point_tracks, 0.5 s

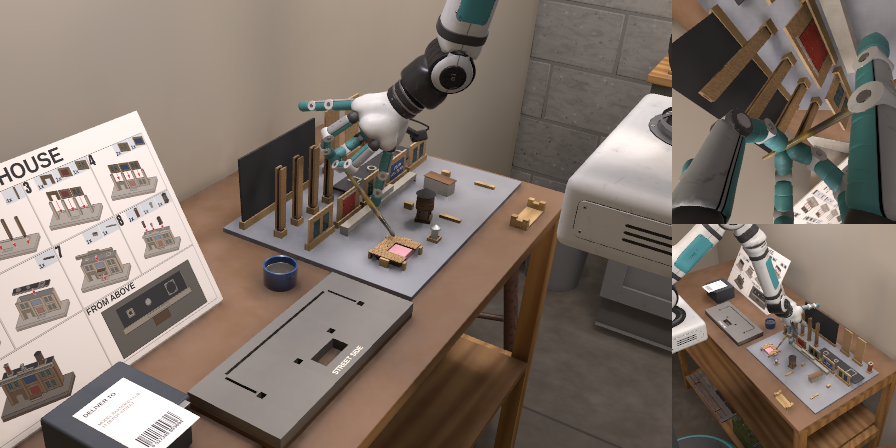R -7 -108 1312, -71 53 46, -36 29 -89, 3, tips 0 -8 132, 100 -32 140, 6 8 133, -6 8 133, -100 -33 140. Base. Camera 690, 4 -87 -49
0: (384.2, 114.8, 1.256)
1: (333.1, 156.4, 1.322)
2: (328.1, 159.4, 1.302)
3: (0.000, -0.008, 0.132)
4: (0.100, -0.032, 0.140)
5: (0.006, 0.008, 0.133)
6: (-0.006, 0.008, 0.133)
7: (-0.100, -0.033, 0.140)
base: (0.000, 0.000, 0.000)

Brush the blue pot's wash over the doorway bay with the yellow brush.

0: (408.1, 122.6, 1.245)
1: (355.1, 164.3, 1.309)
2: (350.9, 167.0, 1.292)
3: (0.000, -0.001, 0.127)
5: (0.000, 0.001, 0.126)
6: (-0.003, 0.003, 0.130)
7: (-0.100, -0.032, 0.140)
